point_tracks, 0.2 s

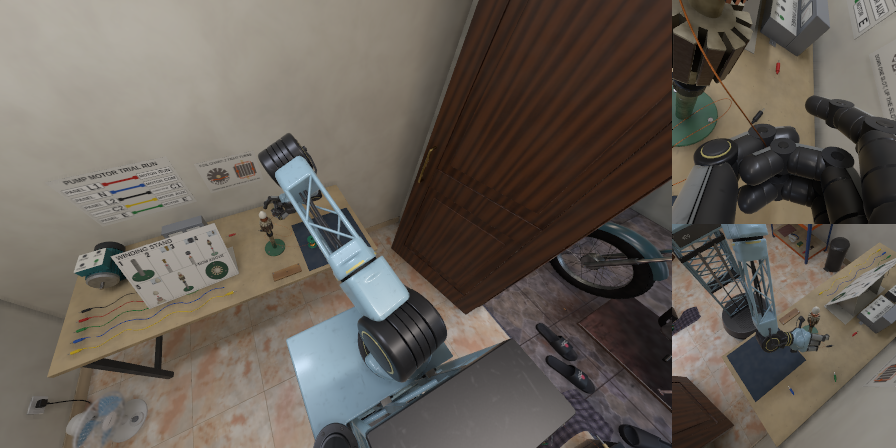R -341 -67 1209, -82 33 47, -36 -93 2, 0, tips 0 3 159, 30 31 178, 0 -22 120, -30 -25 119. Base. Camera 1092, 0 -62 -78
0: (287.8, 202.4, 1.153)
1: (272.4, 212.3, 1.209)
2: (271.1, 208.9, 1.209)
3: (0.000, 0.003, 0.159)
4: (0.030, 0.031, 0.178)
5: (0.000, -0.022, 0.120)
6: (-0.030, -0.025, 0.119)
base: (0.000, 0.000, 0.000)

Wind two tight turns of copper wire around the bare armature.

0: (290.7, 204.9, 1.145)
1: (275.7, 214.6, 1.205)
2: (274.1, 211.2, 1.204)
3: (0.000, 0.011, 0.154)
5: (0.000, -0.026, 0.119)
